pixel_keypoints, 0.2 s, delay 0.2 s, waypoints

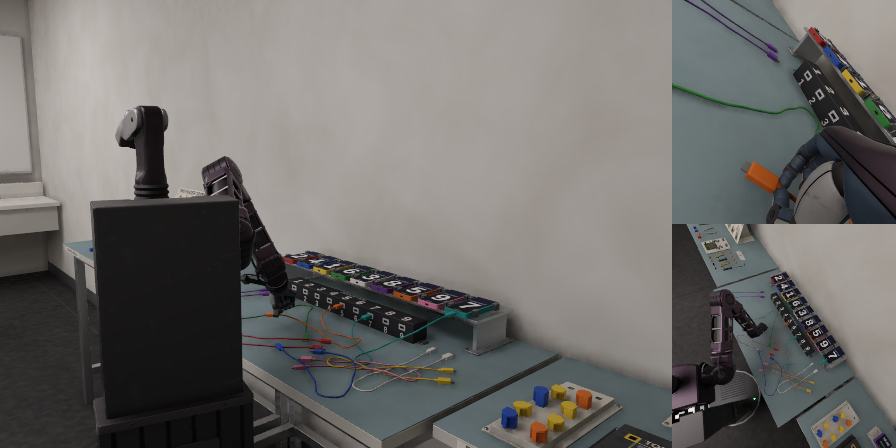R -163 265 1608, -1 99 17, 22 -16 96, 0, tips 14 31 90, 16 43 91, 6 37 53, -9 35 47, -18 35 43. Base. Camera 569, 1 -99 -17

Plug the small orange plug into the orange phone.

R444564496443627497445624497t502514492i503486490m500499502r500500500l500500500 B499500501
